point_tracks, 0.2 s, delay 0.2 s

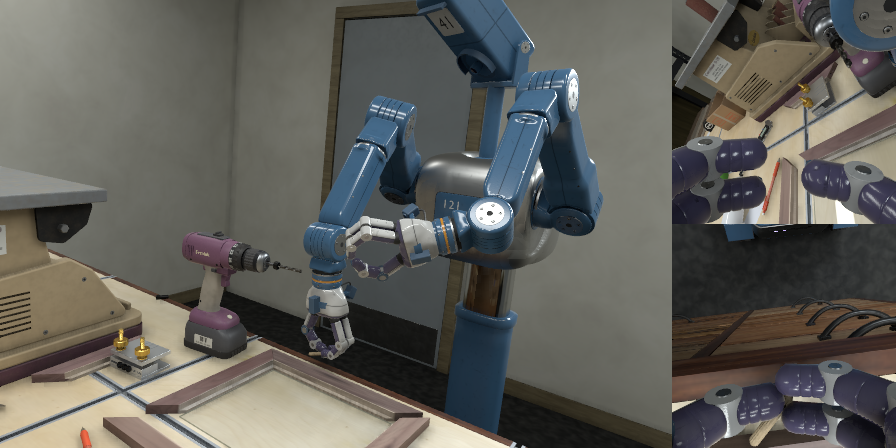R -20 264 1023, -1 98 20, 77 14 -62, 0, tips 0 -9 129, 12 4 129, -12 6 130. L 21 56 846, -96 23 18, 29 70 65, 18, tips 0 18 129, 12 -17 130, -12 -17 130. Camera 475, 8 -98 -19
0: (325.8, 297.2, 1.000)
1: (321.5, 352.3, 1.029)
2: (329.0, 355.2, 1.017)
3: (0.000, -0.009, 0.129)
4: (0.012, 0.004, 0.129)
5: (-0.012, 0.006, 0.130)
10: (418.5, 240.7, 0.824)
11: (350.5, 263.9, 0.858)
12: (344.4, 248.9, 0.833)
13: (0.000, 0.018, 0.129)
14: (0.012, -0.017, 0.130)
15: (-0.012, -0.017, 0.130)

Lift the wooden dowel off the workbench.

0: (320.1, 265.9, 1.018)
1: (318.1, 321.8, 1.044)
2: (326.2, 323.5, 1.034)
3: (0.000, -0.007, 0.128)
5: (-0.012, 0.004, 0.129)
10: (418.5, 240.7, 0.824)
11: (350.5, 264.0, 0.858)
12: (344.3, 249.0, 0.833)
13: (0.000, 0.019, 0.129)
